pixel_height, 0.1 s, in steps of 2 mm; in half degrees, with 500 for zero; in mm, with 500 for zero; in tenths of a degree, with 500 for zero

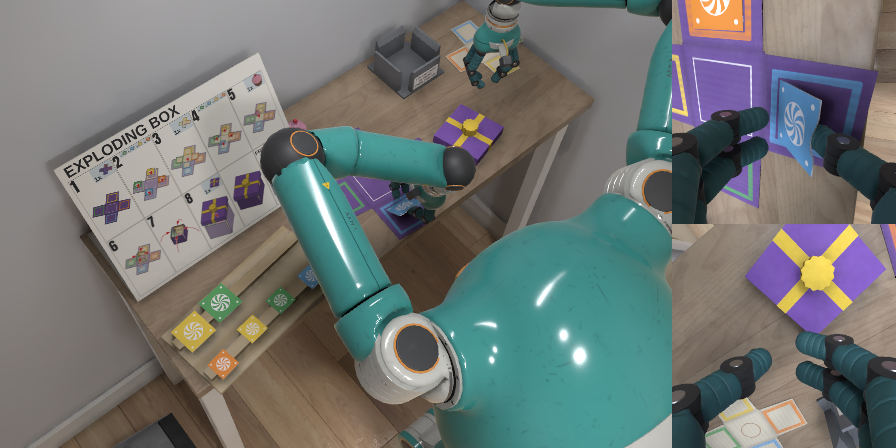R 309 1111 1035, 1 100 -1, -99 1 -15, 16, tips 0 -17 145, 12 16 146, -12 16 146. L 137 1192 789, -24 91 34, 51 42 -76, 26, tips 0 25 145, 12 -18 147, -12 -18 147. Base. Camera 2021, 0 85 52, 100 0 0

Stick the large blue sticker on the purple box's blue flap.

R487076455500500500501t500499500i500500500m500500500 L406200413491500494501t500499500i500500500m500500500 B500500500
